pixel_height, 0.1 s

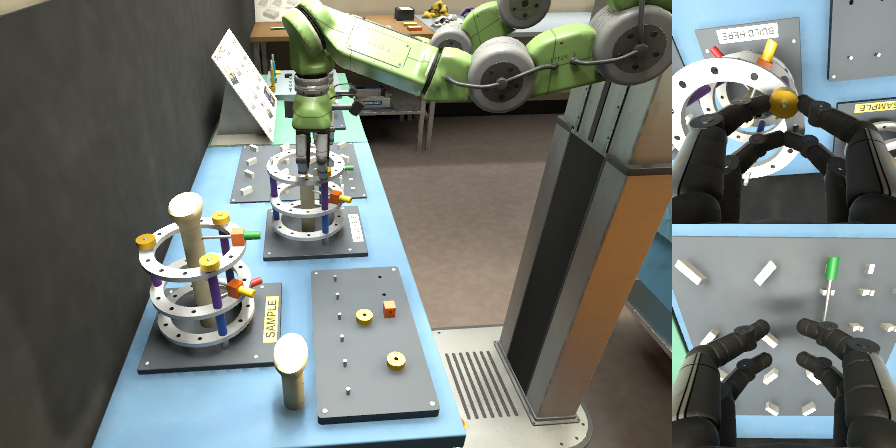R -37 491 1190, 0 100 0, 11 0 -99, 24, tips 18 -20 147, 18 20 147, -18 20 146, -18 -20 146. L -42 395 801, 0 100 0, -5 0 -100, 19, tips 19 17 146, 18 -18 146, -18 -5 141, -18 5 141. Base. Camera 564, 0 54 84, 100 0 0

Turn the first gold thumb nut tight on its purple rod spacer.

R322136074500500500501t500500500i500501499m500500500r500500500 L315166171500558500485t500468481i500544472m500529480r500471480 B500500500
